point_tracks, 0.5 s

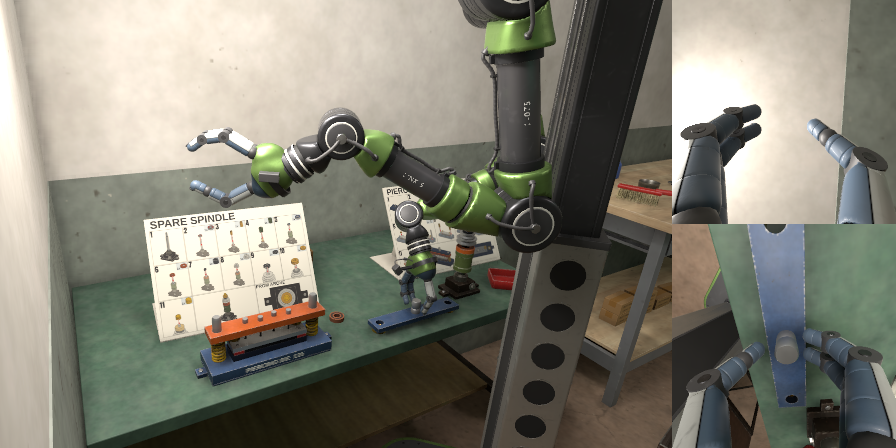R 217 212 1275, -4 93 37, -49 -34 80, 42, tips 0 -30 146, 12 29 147, -12 29 147. L -221 -95 769, -100 -7 -5, -9 93 36, 50, tips 0 35 145, 12 -33 146, -12 -33 147. Base. Camera 1489, 4 -93 -37
0: (420.5, 262.0, 1.231)
1: (423.3, 307.8, 1.250)
2: (408.8, 296.9, 1.300)
3: (0.000, -0.030, 0.146)
4: (0.012, 0.029, 0.147)
5: (-0.012, 0.029, 0.147)
10: (272.5, 170.3, 0.775)
11: (198.5, 185.3, 0.782)
12: (197.7, 143.1, 0.756)
13: (0.000, 0.035, 0.145)
14: (0.012, -0.033, 0.146)
15: (-0.012, -0.033, 0.147)
base: (0.000, 0.000, 0.000)

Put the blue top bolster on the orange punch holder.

0: (420.5, 264.5, 1.233)
1: (422.1, 309.3, 1.256)
2: (409.7, 299.9, 1.298)
3: (0.000, -0.025, 0.146)
4: (0.012, 0.024, 0.147)
5: (-0.012, 0.024, 0.147)
10: (272.6, 170.3, 0.775)
11: (198.6, 185.3, 0.782)
12: (197.8, 143.0, 0.756)
15: (-0.012, -0.033, 0.146)
